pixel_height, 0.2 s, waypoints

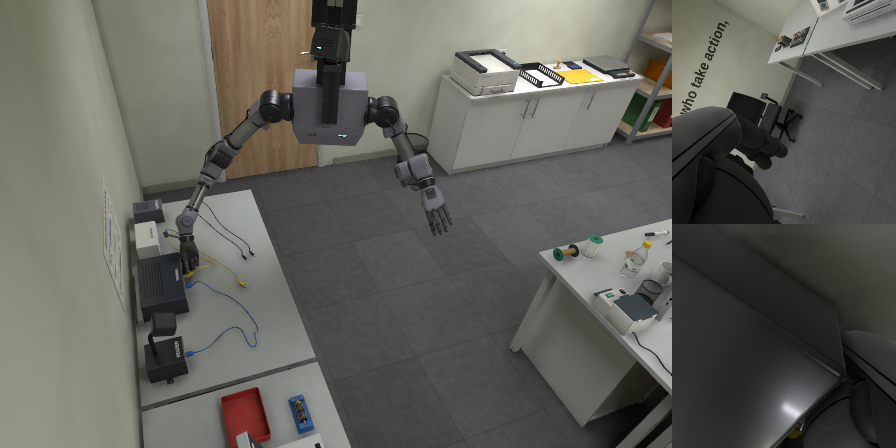R -544 1492 1383, 26 20 -94, -8 98 19, 6, tips 9 38 123, 21 58 125, 5 59 125, -12 43 55, -28 40 51. L 432 1108 1328, 41 90 -13, 2 14 99, 96, tips 15 12 123, 26 -105 124, 5 -106 125, -16 -106 122, -40 -102 103. Base. Camera 1535, 4 65 76, 100 -6 0

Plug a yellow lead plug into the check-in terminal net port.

R183273048498501501494t511532484i499483493m500485493r500500500l500500500 L433223427500500500500t500500500 B500500500
